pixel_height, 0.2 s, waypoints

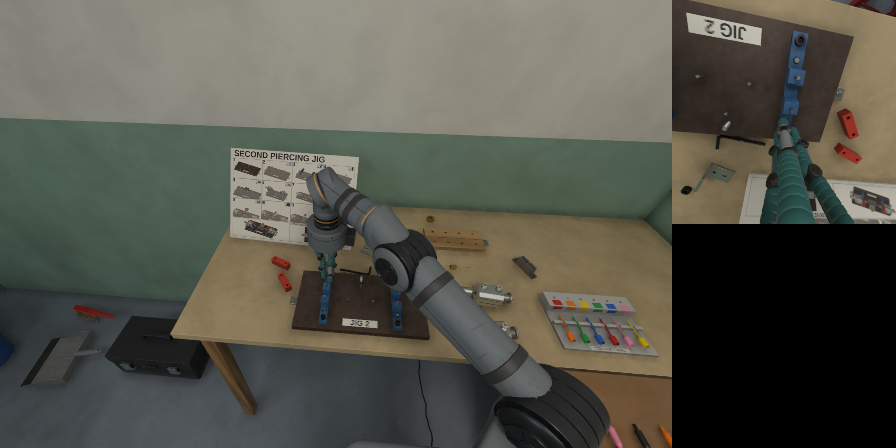R -22 660 536, 0 100 0, -69 0 -72, 10. Base. Camera 709, 0 66 75, 100 0 0

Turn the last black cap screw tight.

R328273050500545500510 B500500500
